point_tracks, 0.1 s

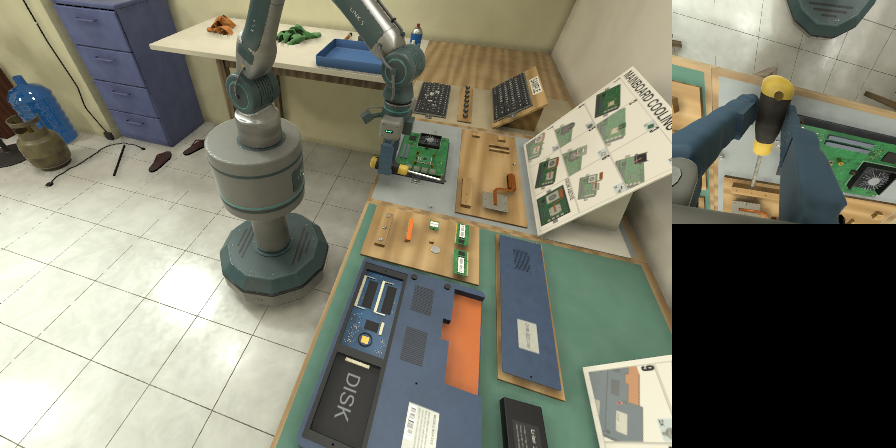R 144 -166 850, -1 70 71, 36 -66 66, 32. Base. Camera 1360, 2 -70 -72
0: (393.9, 121.0, 0.765)
1: (385.2, 167.4, 0.833)
2: (389.9, 157.2, 0.867)
base: (0.000, 0.000, 0.000)

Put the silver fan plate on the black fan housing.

0: (383.9, 110.6, 0.797)
1: (377.3, 154.2, 0.872)
2: (380.2, 148.4, 0.893)
